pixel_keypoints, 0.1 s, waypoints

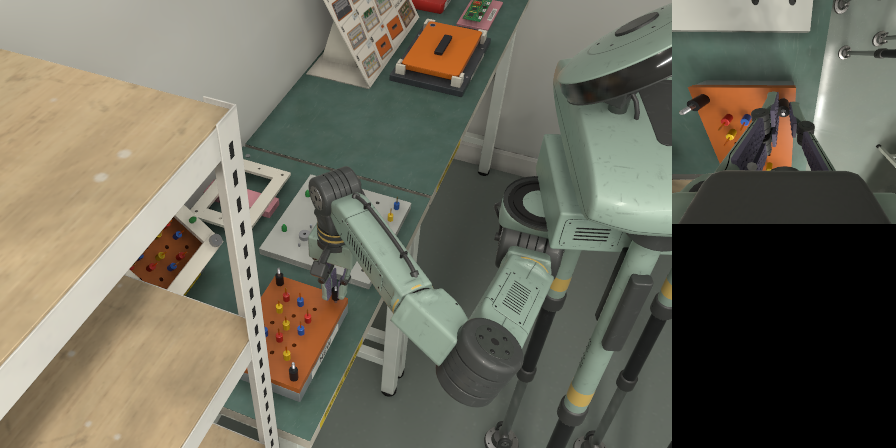R 0 120 1332, 0 71 71, 92 28 -28, 13. Base. Camera 1094, 0 -71 -71

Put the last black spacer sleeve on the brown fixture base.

R499535507494598506504603508 B500501500
